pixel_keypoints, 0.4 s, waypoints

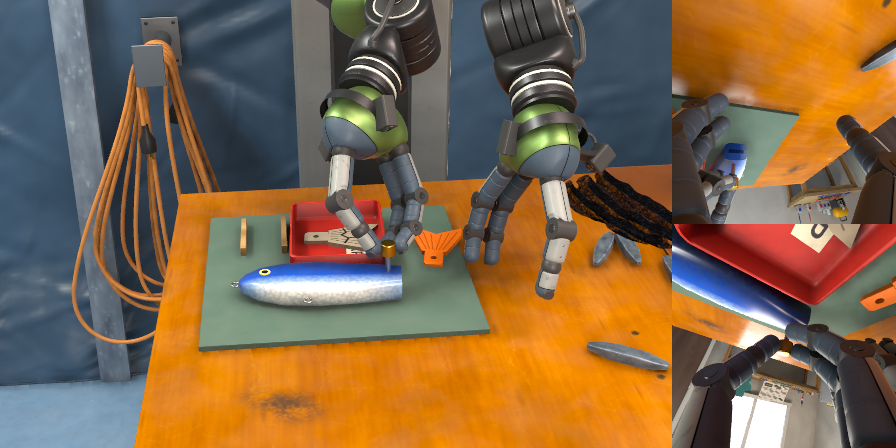R 45 15 952, 15 97 -17, 83 -3 56, 6, tips 0 -12 145, 12 10 145, -12 12 146. L 168 38 930, -20 97 16, 35 22 -91, 100, tips 0 59 145, 12 -58 146, -12 -58 146. Camera 516, -3 -89 -46

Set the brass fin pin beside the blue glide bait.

R526352502536528504552526500t500503499i500500500m500494497 L704374500711585498643534502t500501500i500500500m500500500
